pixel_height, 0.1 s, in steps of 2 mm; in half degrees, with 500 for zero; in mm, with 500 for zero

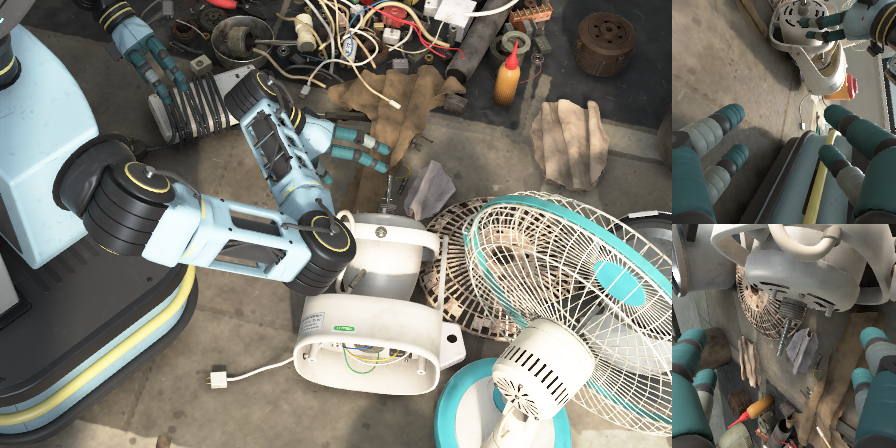R 81 1439 1062, 73 68 -12, -68 73 7, 112, tips 19 -66 131, 19 66 131, -19 66 131, -19 -66 131. L -227 1438 1233, 64 41 -65, 5 -87 -50, 59, tips 18 38 131, 19 -38 131, -19 -38 131, -19 38 131. Camera 1629, 3 83 55, 100 -4 0

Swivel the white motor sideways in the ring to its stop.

R336169104485484497500t500500500i500499500m500499500r500500500 L171086096500500500501t500500500i500500500m500499500r500500500
